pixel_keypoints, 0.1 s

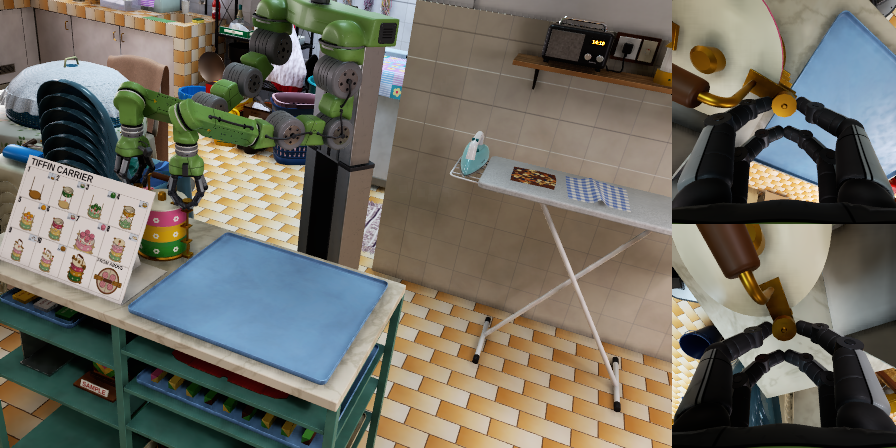R -592 -122 1742, -12 88 46, -66 28 -70, 22, tips 18 -19 147, 18 20 147, -18 6 144, -18 -6 143. L -420 -60 1666, -11 88 46, 99 3 17, 22, tips 19 19 147, 18 -19 146, -18 -6 144, -18 6 143. Base. Camera 1761, 11 -88 -46

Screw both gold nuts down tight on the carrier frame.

R297380498305433501292441495t500499500i500501500m500500500r500499500 L353408501362466504343467497t500500499i500499500m500498500r500502500 B500500500
